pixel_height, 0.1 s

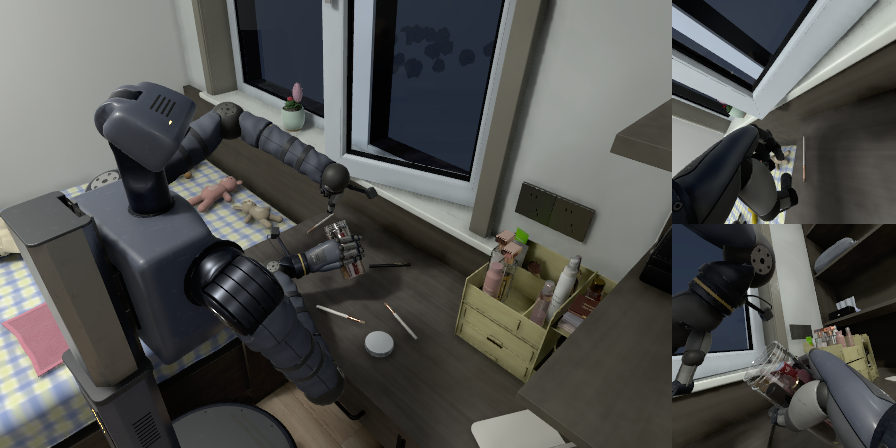R 36 752 974, 65 34 68, 69 -64 -33, 36, tips 14 21 125, 20 81 127, 4 63 125, -13 75 121, -28 83 109. L -13 724 1126, -24 95 21, -21 16 -97, 10, tips 18 -29 106, 18 -65 108, 6 -43 74, -10 -40 66, -22 -39 59. Base. Camera 880, 0 57 82, 100 0 0

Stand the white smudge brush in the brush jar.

R348243129500500500485t500532492i501490500m500490497r500504500l500492501 L327206135498467488501t500500500i500500500m500500500r500500500l501500500 B500500500
